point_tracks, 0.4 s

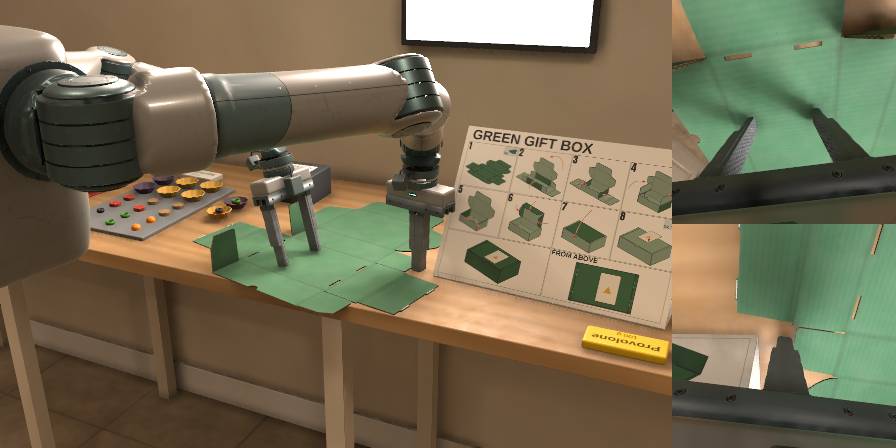R 163 79 1465, 2 93 37, -76 -22 61, 0. L -76 58 1520, 23 95 20, 65 -30 70, 85. Base. Camera 633, -3 -93 -37
0: (418.9, 205.9, 1.421)
1: (422.0, 264.4, 1.459)
2: (413.6, 261.8, 1.471)
10: (283.8, 195.2, 1.497)
11: (315.0, 243.4, 1.557)
12: (280.1, 260.2, 1.484)
base: (0.000, 0.000, 0.000)

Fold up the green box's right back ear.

0: (414.3, 197.6, 1.423)
1: (417.6, 256.2, 1.460)
2: (409.1, 253.7, 1.473)
10: (284.3, 200.0, 1.500)
11: (315.1, 247.9, 1.561)
12: (280.6, 264.9, 1.487)
